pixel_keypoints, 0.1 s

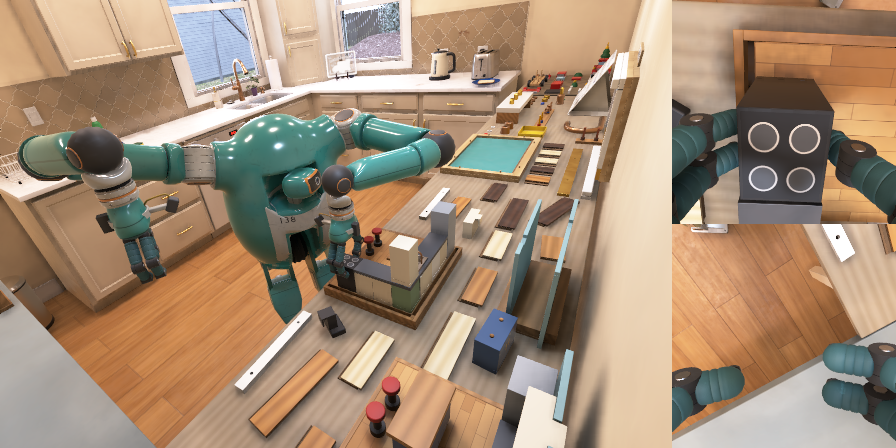R -339 86 657, 14 85 51, 43 41 -81, 43, tips 0 -31 130, 12 29 131, -12 29 131. L 34 104 891, 13 85 51, 58 -48 66, 44, tips 0 31 145, 12 -31 146, -12 -31 147. Base. Camera 639, -13 -85 -51

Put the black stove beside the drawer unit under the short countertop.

R293484500321555496321578503t500500500i500500500m500500500 L507500501520549504504571498t500503500i500497500m500496500
